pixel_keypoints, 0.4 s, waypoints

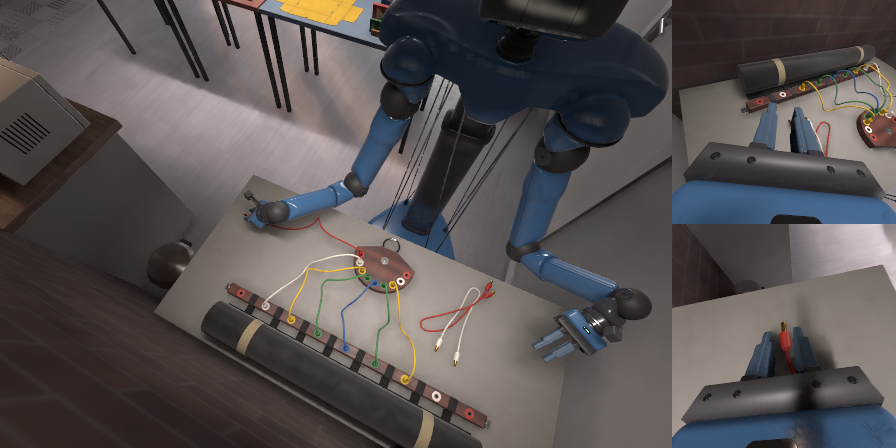R -330 -33 1181, -62 2 79, 45 -81 38, 27. L 520 320 769, -78 59 20, -49 -78 39, 22. Base. Camera 1080, -1 -43 -90

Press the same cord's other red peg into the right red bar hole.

R428487511412495510418481510 L749651500 B500500500
